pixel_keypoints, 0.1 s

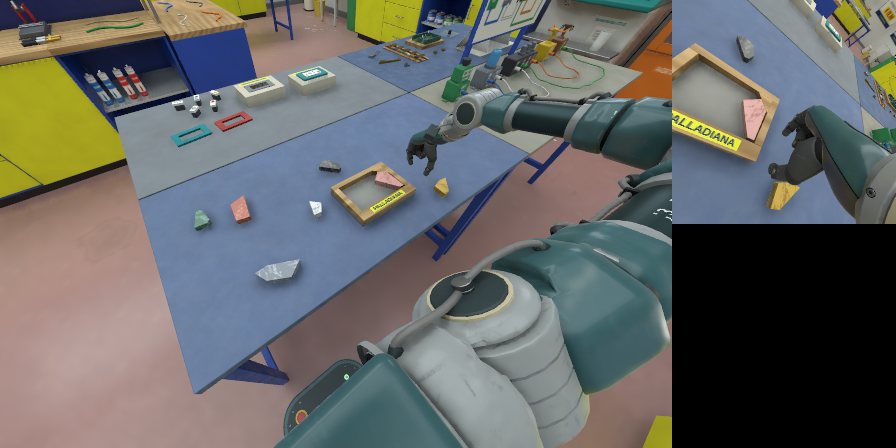R 246 -173 683, 8 65 76, -49 -64 59, 32, tips 15 14 125, 15 80 126, 6 43 74, -10 41 66, -22 39 60. Base. Camera 547, 0 -59 -81

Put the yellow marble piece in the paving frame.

R600354498589420499583407494t500500500i500500500m500500500r500500500l501501500 B500500500
